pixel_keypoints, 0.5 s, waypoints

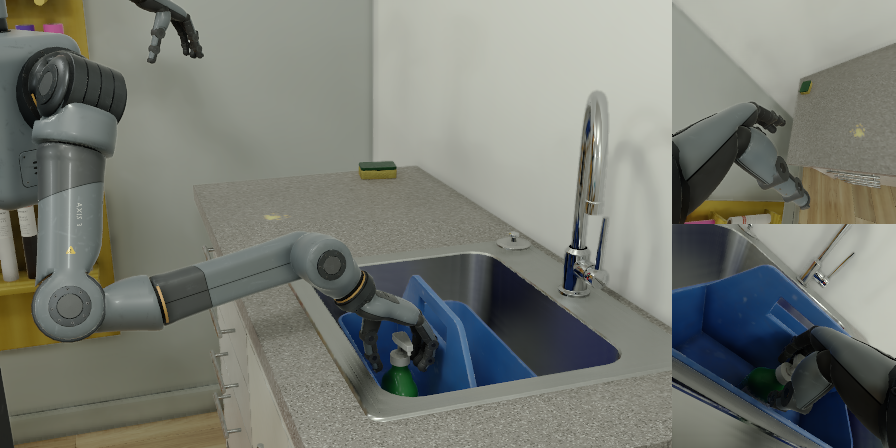R 95 210 1199, 9 94 34, 96 -17 20, 46, tips 17 15 123, 26 78 125, 6 77 124, -15 78 121. L -344 -361 1638, 1 95 32, -64 26 -72, 96, tips 17 13 122, 29 -106 123, 6 -107 125, -18 -107 121. Camera 716, -1 -95 -32

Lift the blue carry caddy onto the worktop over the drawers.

R564476470545593467585582473t500500500i500499500m500500500r500500500 L334159500
